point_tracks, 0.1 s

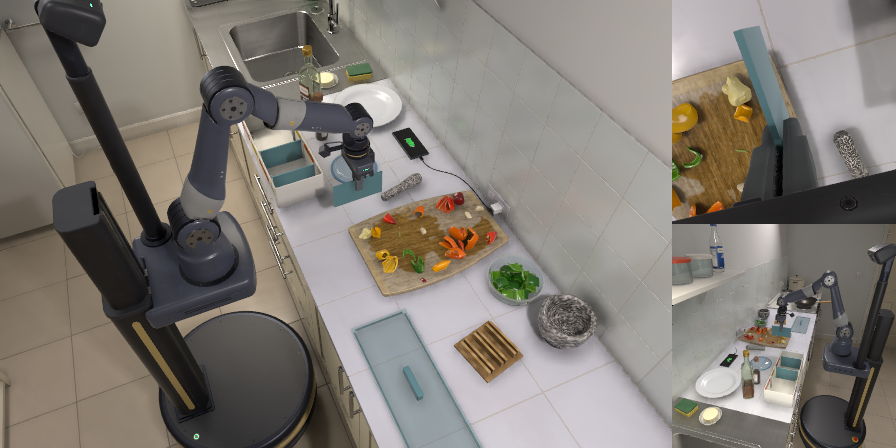R 61 -109 1456, 5 64 76, -38 -70 61, 3. Base. Camera 1226, -4 -64 -77
0: (355.8, 151.3, 1.364)
1: (358.6, 186.3, 1.448)
2: (355.2, 180.9, 1.463)
base: (0.000, 0.000, 0.000)

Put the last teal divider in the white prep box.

0: (340.1, 138.4, 1.397)
1: (343.3, 172.9, 1.484)
2: (340.5, 168.4, 1.496)
